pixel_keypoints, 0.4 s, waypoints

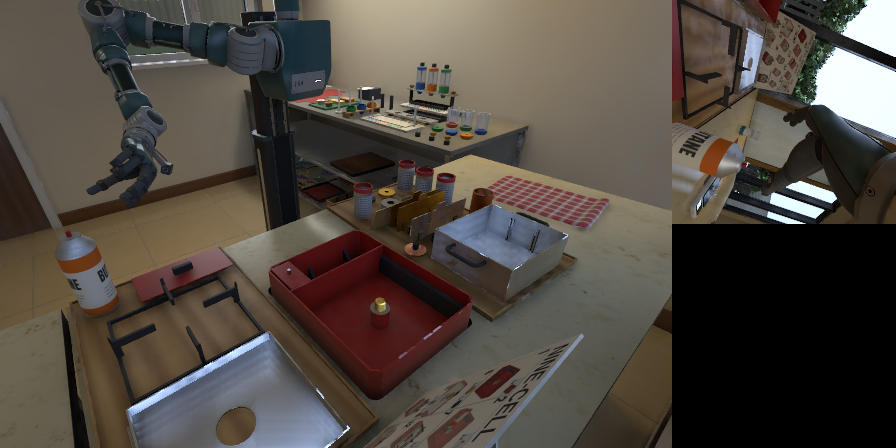R -433 -58 677, -43 72 -55, 87 18 -45, 96, tips 15 -12 123, 24 105 124, 6 106 125, -10 40 66, -22 39 60. Base. Camera 1277, -2 -86 -50

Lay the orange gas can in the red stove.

R317407519253450521285469521t500500500i500500500m499500500r500500501l500500500 B500500500
